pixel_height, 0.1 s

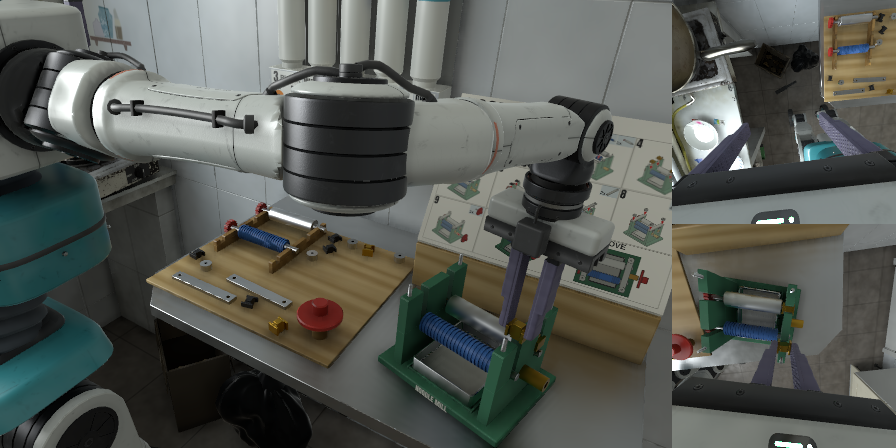R 250 404 490, 0 100 0, 68 0 -73, 24. L -524 172 959, 0 100 0, 87 0 -49, 128. Base. Camera 578, 1 47 88, 100 -2 0

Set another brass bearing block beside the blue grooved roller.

R518324170500500500476 L061059406 B500500500
